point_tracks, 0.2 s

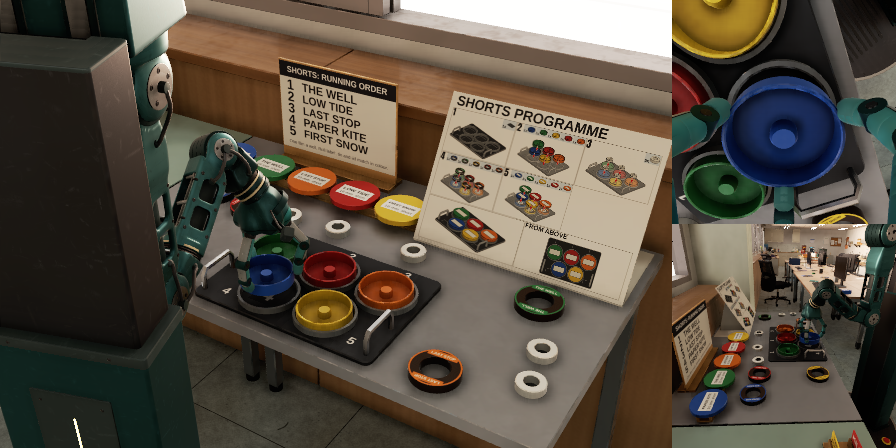R -124 78 1549, 2 85 53, -100 3 -1, 93, tips 0 -54 152, 47 27 152, -48 28 153. Base. Camera 954, -2 -85 -53
0: (260.8, 209.0, 1.486)
1: (296.9, 266.0, 1.550)
2: (233.3, 268.0, 1.548)
3: (0.000, -0.054, 0.152)
4: (0.047, 0.027, 0.152)
5: (-0.048, 0.028, 0.153)
base: (0.000, 0.000, 0.000)

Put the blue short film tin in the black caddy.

0: (261.7, 209.7, 1.486)
1: (294.0, 266.7, 1.550)
2: (238.8, 268.5, 1.549)
3: (0.000, -0.048, 0.153)
4: (0.032, 0.020, 0.151)
5: (-0.034, 0.020, 0.151)
